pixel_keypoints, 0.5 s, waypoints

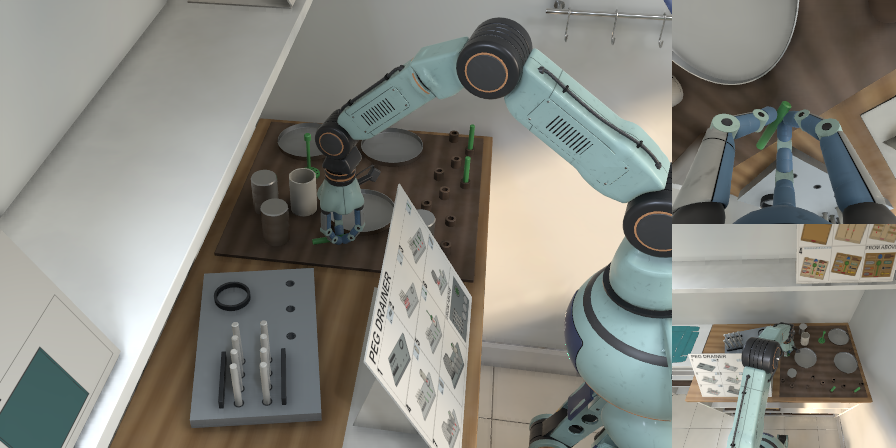R 11 25 1695, 2 77 64, 18 63 -76, 6, tips 0 -18 146, 6 4 146, -6 4 146. Base. Camera 1148, -2 -77 -64

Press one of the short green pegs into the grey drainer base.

R502417493506487488506496490t500507497i493496496m508495496 B500500500
